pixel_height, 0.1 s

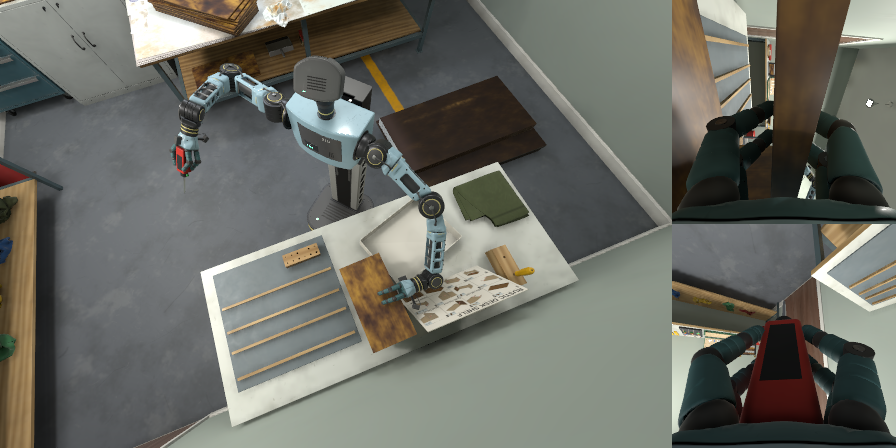R -654 923 592, -42 67 -61, 82 0 -57, 35, tips 19 -27 129, 19 24 129, -19 25 130, -19 -24 130. L 138 1113 84, -94 -3 -35, 5 -100 -5, 9, tips 18 11 129, 19 -14 130, -19 -17 131, -19 8 130. Base. Camera 1335, -4 94 34, 100 4 0

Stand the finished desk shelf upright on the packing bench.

R183164413500500500485t500531486i501455470m502456474r502544473 L381297216499500503491t500469478i500546462m500549459r500457459 B500500500
